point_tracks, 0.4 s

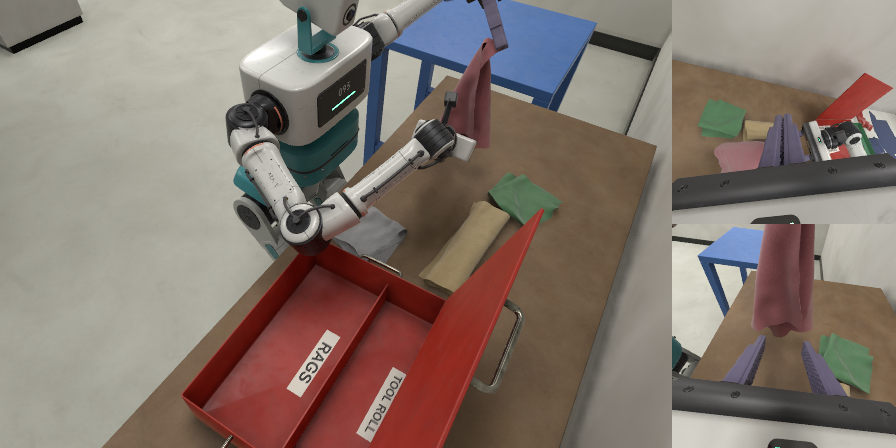R 288 -201 1114, 39 -15 91, 85 43 -30, 60. L 360 -394 997, 23 97 -10, -49 3 -87, 2. Base. Camera 904, 1 -65 -76
0: (444.9, 139.8, 1.005)
1: (438.2, 134.5, 1.126)
2: (468.7, 146.8, 1.102)
10: (485.6, -8.2, 1.009)
11: (499.0, 40.8, 0.988)
12: (500.8, 44.0, 1.007)
base: (0.000, 0.000, 0.000)

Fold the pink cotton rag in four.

0: (462.6, 145.9, 0.992)
1: (444.7, 138.4, 1.112)
2: (476.6, 145.1, 1.099)
10: (486.3, -9.4, 1.012)
11: (493.4, 39.9, 0.990)
12: (496.3, 43.5, 1.008)
